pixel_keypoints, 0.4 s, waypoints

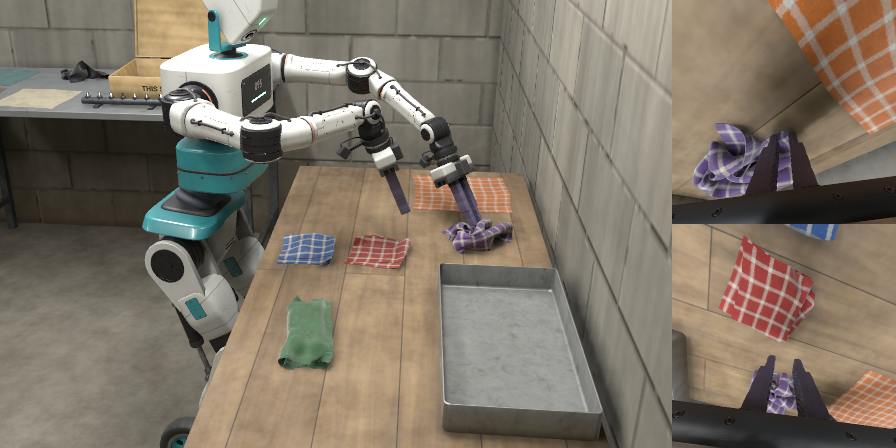R 165 -46 1980, 38 83 42, -11 -41 91, 28. L 365 -10 2118, 40 91 3, 65 -31 69, 16. Base. Camera 876, 0 -91 -41

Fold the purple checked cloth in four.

R548409500 L618431501639491499634496502 B500500500
